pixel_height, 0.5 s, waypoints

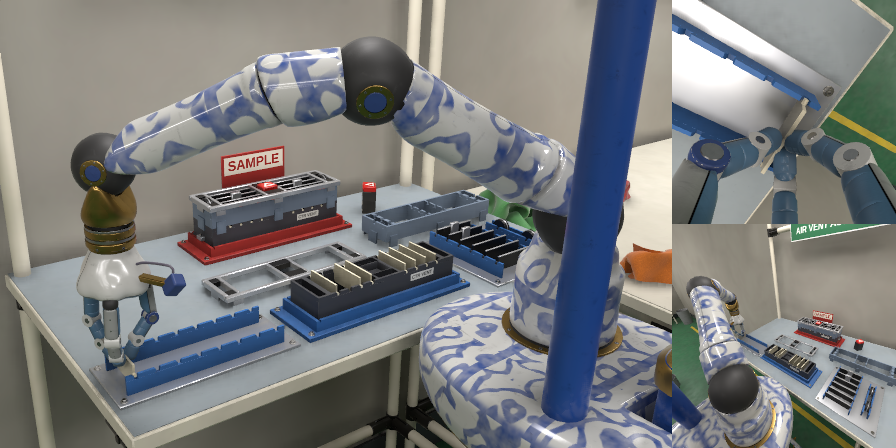R -267 516 850, -1 100 0, -80 -1 -60, 3, tips 0 -10 147, 7 5 147, -8 5 147. Base. Camera 563, 1 37 93, 100 -2 0

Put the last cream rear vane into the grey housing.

R140314091500500500497t500503498i498498499m503498498 B500500500
